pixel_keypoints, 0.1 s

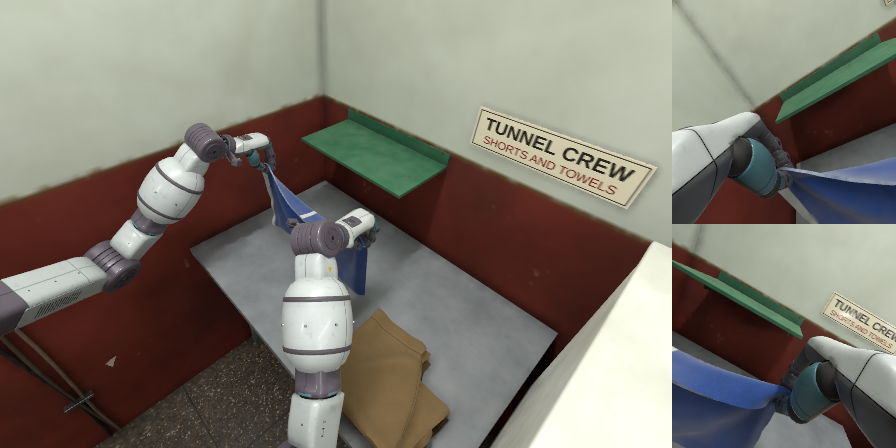R 69 47 954, 21 48 85, 68 -70 22, 0, tips 21 45 154, 28 67 155, 5 64 155. L -225 -190 1152, 22 50 84, -54 78 -32, 0, tips 20 -48 153, 31 -63 155, 5 -63 156. Base. Camera 952, 0 -74 -67

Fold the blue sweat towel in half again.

R518496516524528515526524513t503529489i500480492m502492496 L419377509431416509435410509t504473489i498517492m502511494 B500500500
